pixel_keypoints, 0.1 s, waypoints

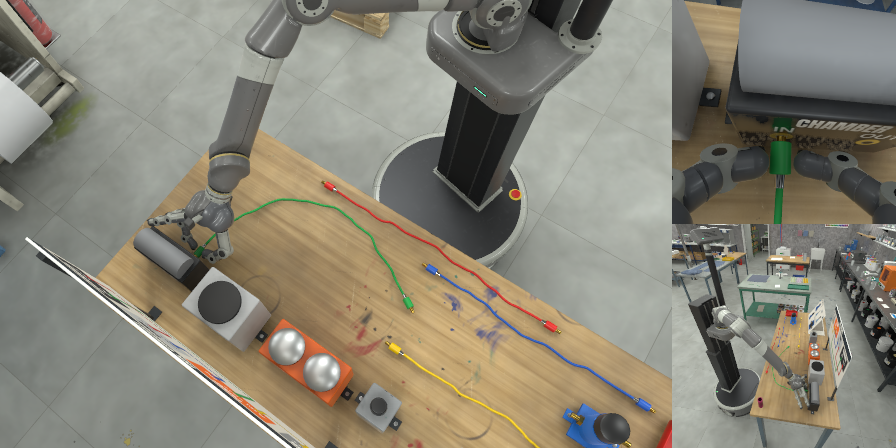R -342 67 1346, -38 75 53, -81 -55 19, 19, tips 0 -24 158, 30 130 152, 0 18 160, -30 125 156. Base. Camera 1297, -7 -38 -92

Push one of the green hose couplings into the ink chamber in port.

R375484500371547499355530501t500497500i500494505m500507500 B500500500
